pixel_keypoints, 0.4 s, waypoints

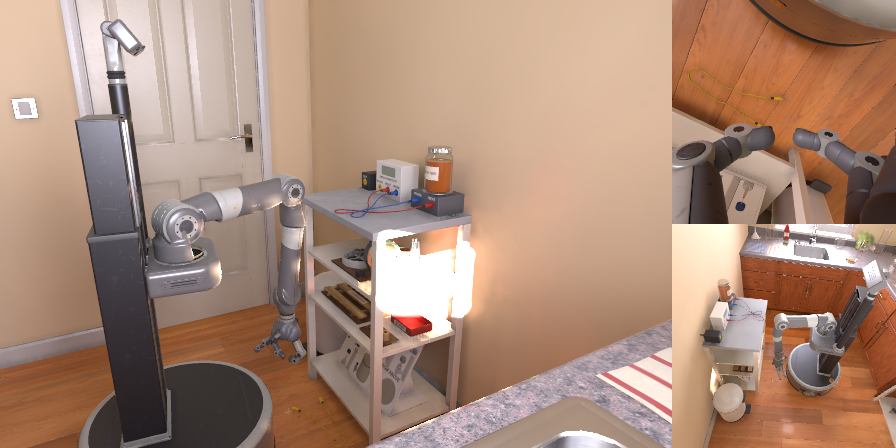R -190 522 1773, -3 95 32, -85 -19 49, 18, tips 0 -22 158, 30 125 157, 0 20 160, -30 125 157. Base. Camera 1292, -1 -95 -30

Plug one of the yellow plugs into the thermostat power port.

R457672521460712524454711514t500500500i500500500m500500500r500500500 B500500500
